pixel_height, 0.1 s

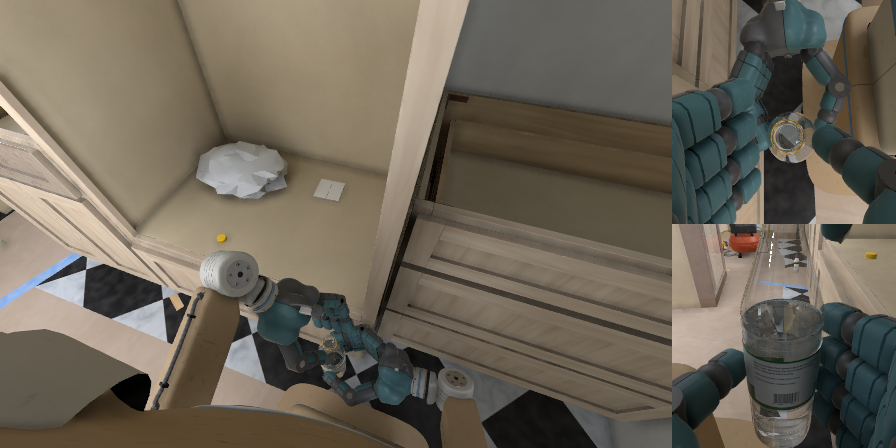R 6 762 181, -94 19 29, 30 1 95, 55, tips 0 -43 179, 43 37 184, 14 38 184, -14 37 184, -43 37 184. L -25 631 193, 56 81 -14, -34 8 -94, 45, tips 0 38 180, 43 -33 184, 14 -33 184, -14 -33 184, -43 -33 184. Camera 795, 0 78 62, 100 0 0

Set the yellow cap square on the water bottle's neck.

R338358034500500500485t500521495i500490498m500490498r500490498l500490498 L314329183501497501499t500499500i500500500m500500500r500500500l500501500
